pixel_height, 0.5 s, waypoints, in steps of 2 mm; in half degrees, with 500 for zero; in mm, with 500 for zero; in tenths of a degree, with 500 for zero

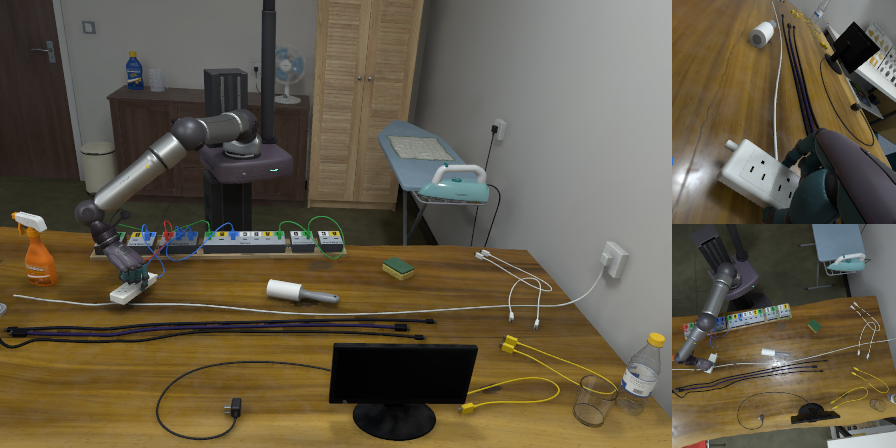R -525 842 1254, -1 100 0, 93 0 -36, 29, tips 15 15 125, 16 74 125, 6 45 62, -10 42 56, -22 42 51. Base. Camera 1647, 3 43 90, 100 -7 0

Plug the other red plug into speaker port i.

R124279395500439499486t501521496i502479495m500500500r501499501l501499501 B499500500
